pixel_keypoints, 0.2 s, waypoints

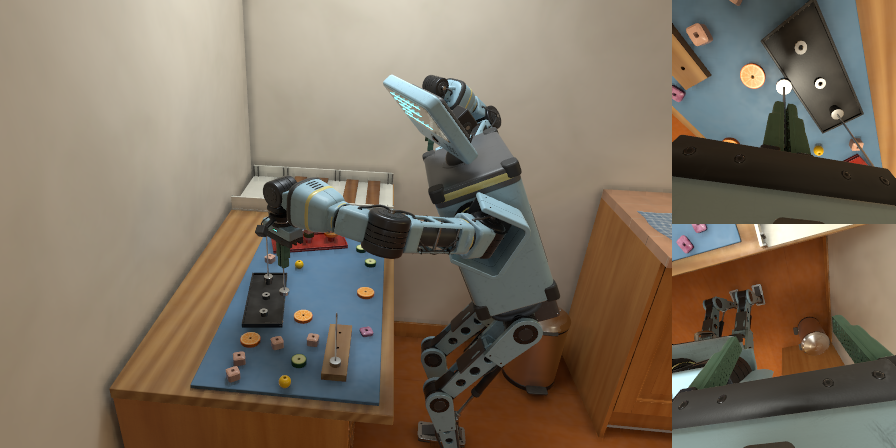R 347 -303 1895, -3 89 45, 9 -44 89, 110. L -142 104 1377, -2 89 45, -71 -33 62, 3. Base. Camera 1761, 2 -89 -45

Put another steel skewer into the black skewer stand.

R595330500593386500590370500 L437488522436544519440547524 B500500500
